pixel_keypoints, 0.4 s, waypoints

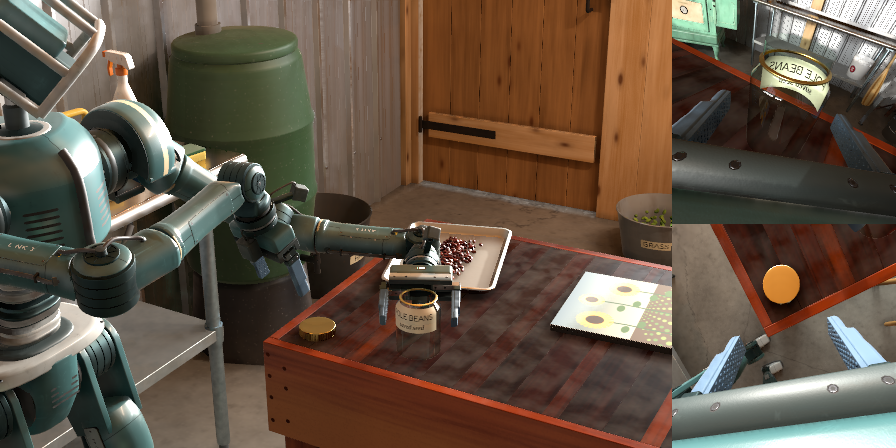R -91 92 1769, 27 76 59, 70 26 -66, 91. L 141 159 1793, -10 57 -82, -99 -1 12, 110. Camera 903, -3 -92 -39

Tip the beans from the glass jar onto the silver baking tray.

R423499500 L585530525545588526619591526
